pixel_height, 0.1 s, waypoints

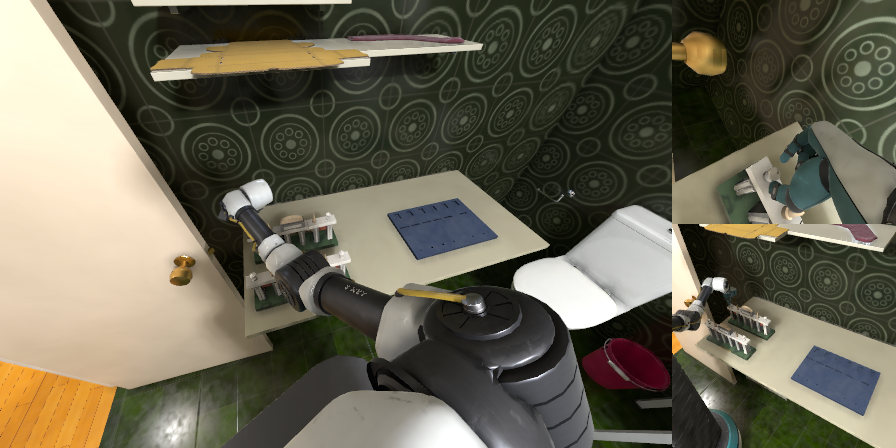R -310 592 562, 0 100 0, -73 0 68, 16, tips 15 25 124, 15 68 125, 7 44 66, -10 42 59, -21 40 53. Base. Head -38 46. Camera 764, 0 72 69, 100 0 0

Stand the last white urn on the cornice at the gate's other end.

R264216205500500500511t500493500i500509500m499500508r500499505l501500504 B500501501 E502500
